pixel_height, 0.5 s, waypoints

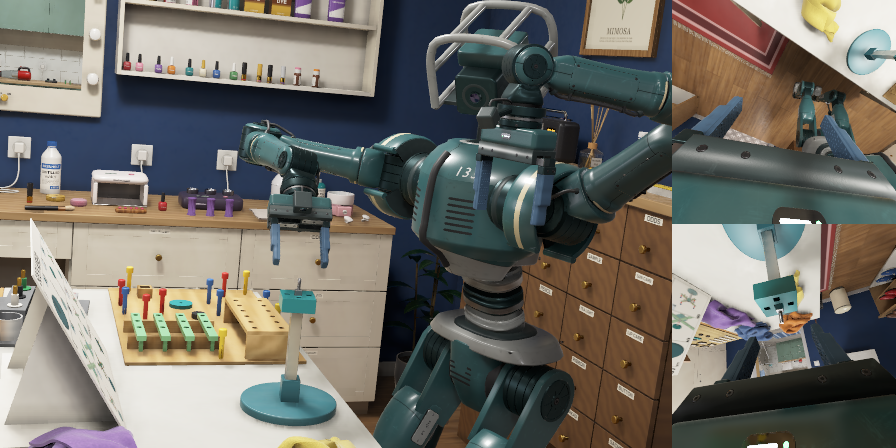R -28 336 1523, 11 69 -71, 99 1 16, 73. L 273 185 1308, 0 100 0, -55 0 83, 110. Base. Camera 603, 2 17 98, 100 -10 0

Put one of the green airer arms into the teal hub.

R300255270501499500499 L507208418 B502506507
